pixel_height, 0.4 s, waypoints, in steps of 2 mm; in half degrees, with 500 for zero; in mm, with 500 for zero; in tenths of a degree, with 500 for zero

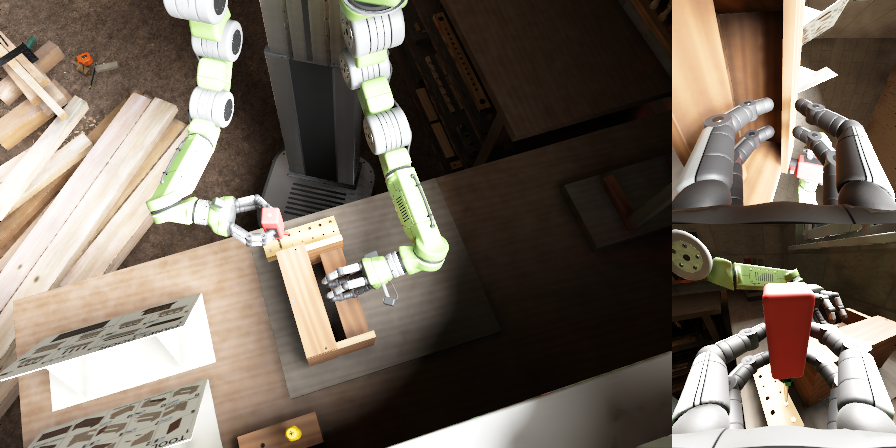R -181 1172 486, 98 16 -12, -12 -1 -99, 35, tips 19 -22 145, 18 28 147, -18 28 147, -18 -22 144. L -36 1234 339, -93 24 -30, -23 -97 -7, 23, tips 19 19 147, 18 -20 146, -18 -19 146, -18 19 147. Base. Camera 2208, -2 92 38, 100 2 0

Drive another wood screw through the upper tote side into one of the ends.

R270223514500500500485t499536481i500444464m500445465r500548469 L330288487500500500499t500500500i500500500m500500500r500500500 B500500500
